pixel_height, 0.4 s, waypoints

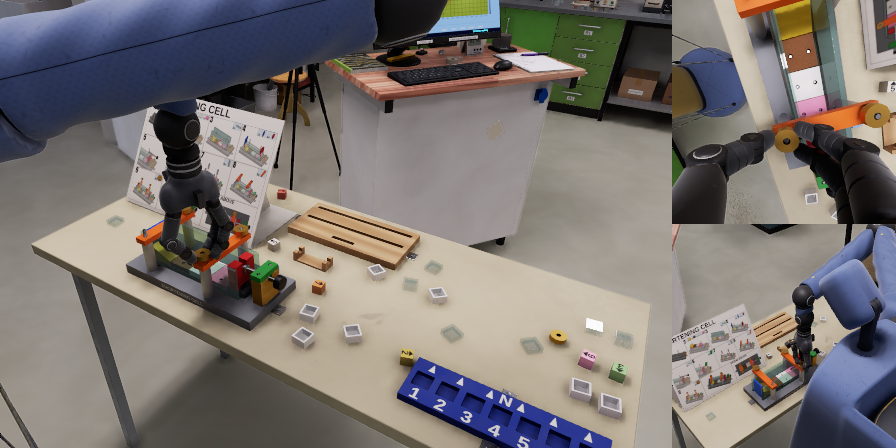R -260 590 832, 2 100 1, 76 -3 65, 22, tips 0 -22 176, 15 22 177, -15 23 178. Base. Camera 727, 1 53 85, 100 -2 0

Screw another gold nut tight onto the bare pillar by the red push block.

R199249137500578500483t500513496i500490497m500487496 B500500500
